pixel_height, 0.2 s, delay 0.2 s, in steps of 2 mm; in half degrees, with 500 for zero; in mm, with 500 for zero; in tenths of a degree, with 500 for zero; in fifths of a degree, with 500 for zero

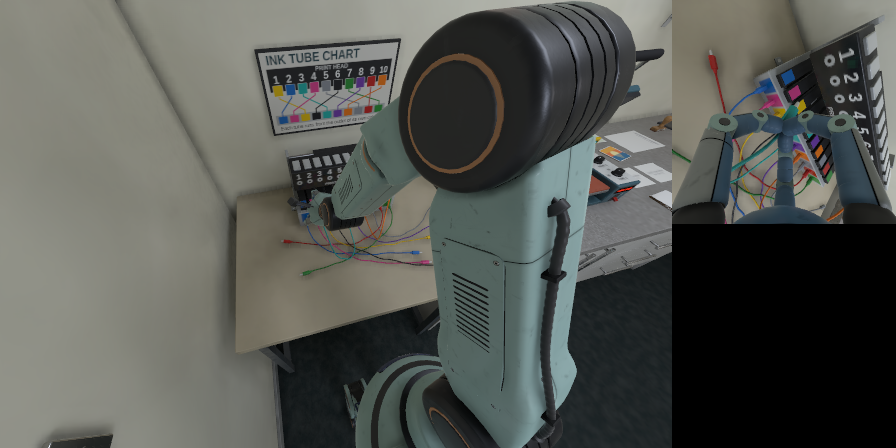R -62 540 491, -30 69 66, 66 -35 66, 1, tips 0 -9 133, 5 3 131, -8 6 133. Base. Head -14 52. Camera 1556, 0 78 62, 100 0 0

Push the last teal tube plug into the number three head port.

R321190510503524500499t500510492i489494491m513490488
